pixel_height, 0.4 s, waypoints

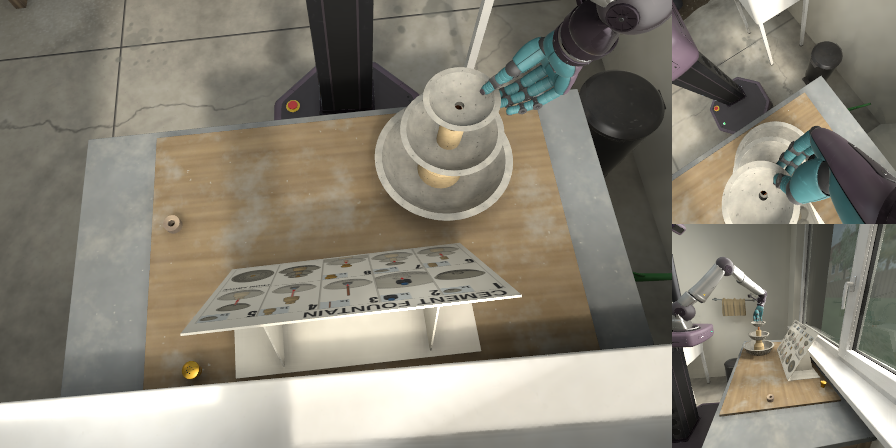R 192 615 432, -73 67 -10, 56 68 46, 1, tips 15 39 124, 20 57 126, 4 54 125, -11 46 120, -28 52 110. Base. Camera 871, -6 94 34, 100 6 0

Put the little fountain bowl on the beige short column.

R486097228500500500499t506532483i500479491m501492495r500499500l500500500 B500500500
